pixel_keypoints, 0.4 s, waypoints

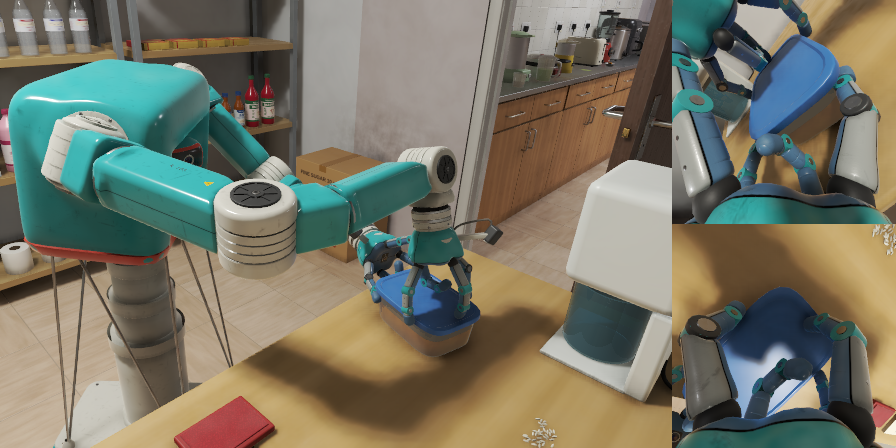R 164 127 780, 14 97 19, -82 22 -52, 110, tips 0 -59 122, 37 0 123, 0 64 122, 17 0 79. L 128 108 869, 51 58 -63, -85 21 -49, 90, tips 0 71 123, 99 0 106, 0 -32 124, 17 0 79. Camera 504, 4 -90 -43

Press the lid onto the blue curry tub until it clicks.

R595509500628603496575637504t500497502i515500500m500494504r494500513 L534528500552601506592580496t500489497i500500500m500506498r500500500
